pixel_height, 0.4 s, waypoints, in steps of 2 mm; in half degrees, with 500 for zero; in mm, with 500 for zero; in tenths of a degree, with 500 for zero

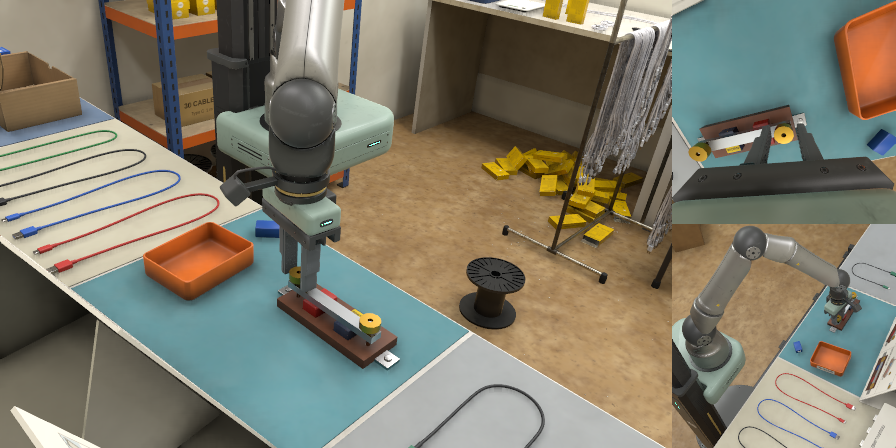R -24 481 661, 0 100 0, -59 0 81, 36. Base. Camera 1337, 3 52 85, 100 -5 0

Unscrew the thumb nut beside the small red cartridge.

R298271428500590500500 B500500500
